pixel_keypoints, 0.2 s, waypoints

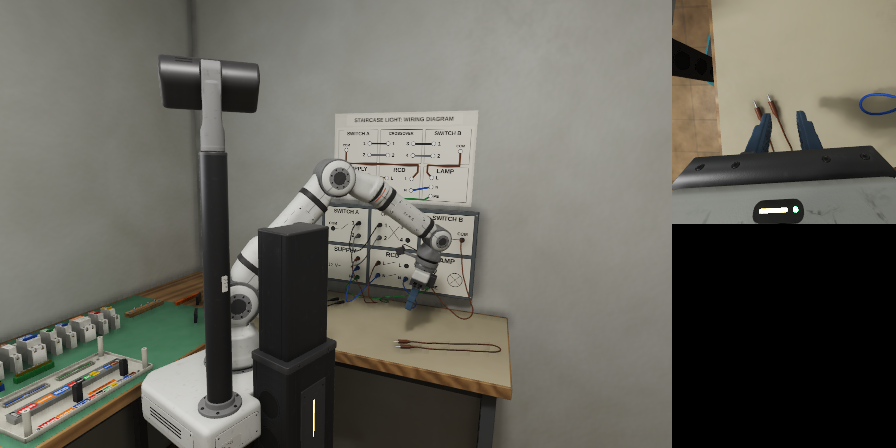R 228 247 1226, -32 92 21, 30 -11 95, 32. Base. Camera 556, 2 -99 -16

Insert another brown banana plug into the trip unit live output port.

R585585494570642488568632490 B500500500
